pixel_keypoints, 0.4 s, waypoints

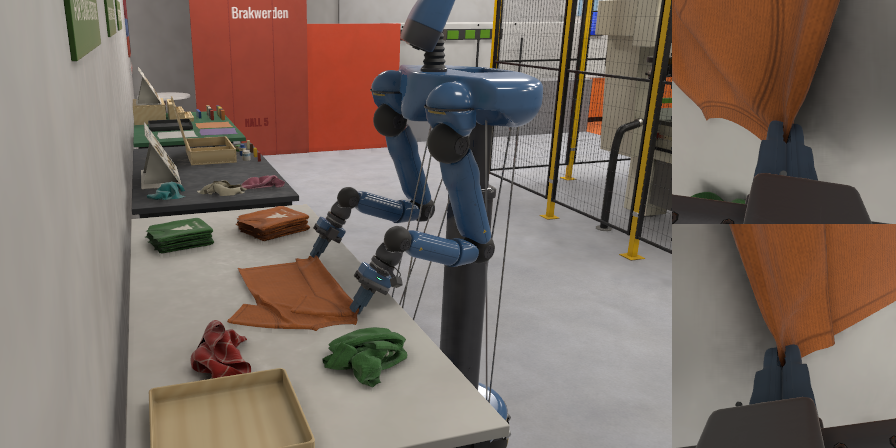R -71 103 2153, -50 86 12, -81 -42 -40, 5. L 56 233 1754, -51 85 12, 81 42 40, 4. Base. Camera 800, 0 -95 -31

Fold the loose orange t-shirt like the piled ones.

R498498501488547504480542502 L544569500528627502523624504 B500500500
